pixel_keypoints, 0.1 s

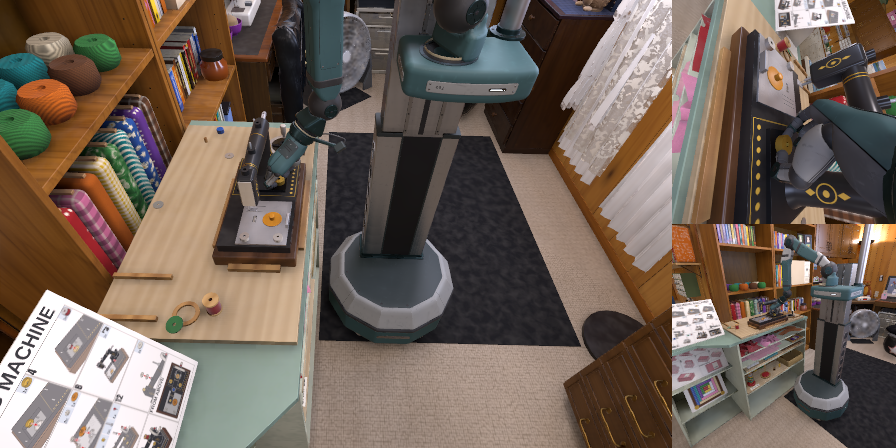R -148 -109 957, -28 44 85, -66 55 -51, 10, tips 14 31 106, 18 66 110, 6 45 70. Base. Camera 1606, 2 -66 -75

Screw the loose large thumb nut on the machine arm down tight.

R449394499446431501436441496t503495501i500504498m500500500 B500500500
